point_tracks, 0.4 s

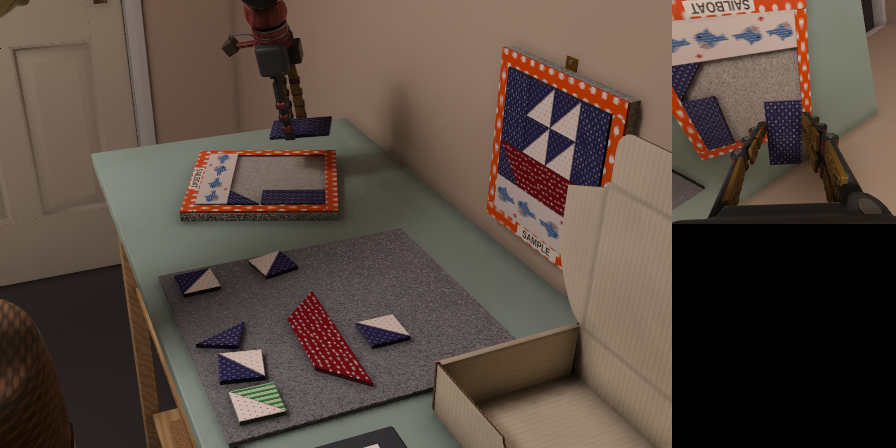R -86 -198 1535, 16 75 65, 9 -66 74, 56. Base. Camera 653, 0 -89 -46
0: (277.4, 64.2, 1.458)
1: (287.4, 130.7, 1.507)
2: (292.7, 108.1, 1.564)
base: (0.000, 0.000, 0.000)

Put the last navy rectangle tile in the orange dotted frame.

0: (284.5, 76.0, 1.523)
1: (286.5, 141.8, 1.554)
2: (288.5, 126.1, 1.616)
